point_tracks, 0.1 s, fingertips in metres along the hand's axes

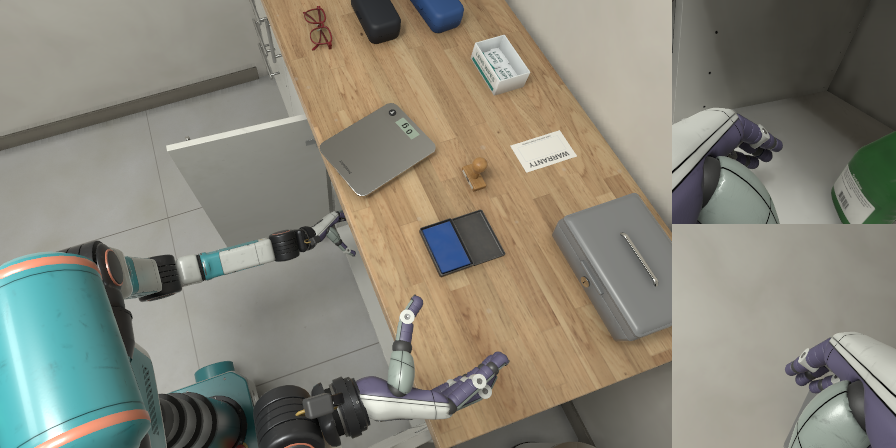R 140 128 541, 55 -79 26, 84 54 -12, 93, tips 15 -10 122, 21 103 119, 4 105 123, -13 105 119, -28 101 98. L 54 28 1321, 84 36 40, -19 89 -41, 93, tips 15 11 122, 21 -103 119, 4 -105 123, -12 -106 119, -29 -102 98. Camera 1807, -3 -42 -91
0: (403.2, 427.3, 0.510)
1: (414.1, 306.3, 0.548)
2: (498.4, 361.2, 0.534)
3 thumb: (0.015, -0.010, 0.122)
4 index: (0.021, 0.103, 0.119)
5 middle: (0.004, 0.105, 0.123)
6 ring: (-0.013, 0.105, 0.119)
7 little: (-0.028, 0.101, 0.098)
10: (318.0, 217.2, 1.273)
11: (350.7, 251.0, 1.298)
12: (357.6, 215.1, 1.344)
13 thumb: (0.015, 0.011, 0.122)
14 index: (0.021, -0.103, 0.119)
15 middle: (0.004, -0.105, 0.123)
16 ring: (-0.012, -0.106, 0.119)
17 little: (-0.029, -0.102, 0.098)

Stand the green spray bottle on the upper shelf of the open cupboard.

0: (403.7, 427.8, 0.509)
1: (414.7, 306.8, 0.547)
2: (498.9, 361.8, 0.534)
10: (306.1, 217.3, 1.266)
11: (339.2, 251.3, 1.290)
12: (346.7, 215.2, 1.337)
14 index: (0.021, -0.104, 0.119)
17 little: (-0.028, -0.101, 0.098)
